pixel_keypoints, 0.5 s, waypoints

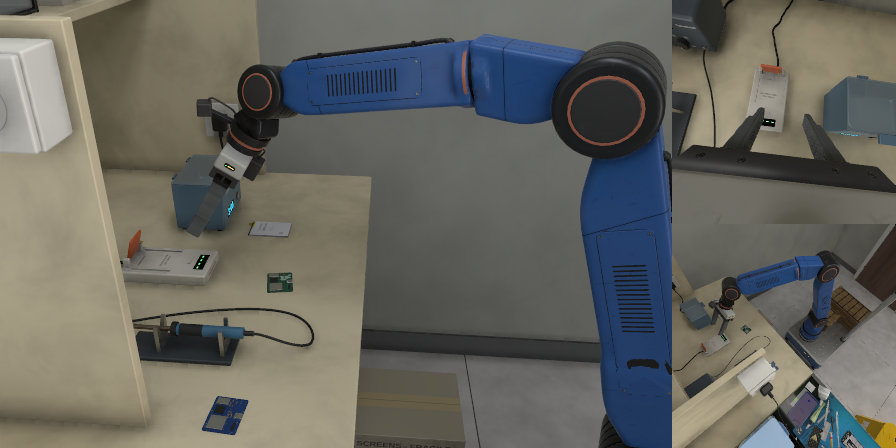R -242 -12 1052, -52 72 46, 9 -48 87, 72. Camera 588, 1 -88 -48

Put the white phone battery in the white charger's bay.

R482417613447500612455468604
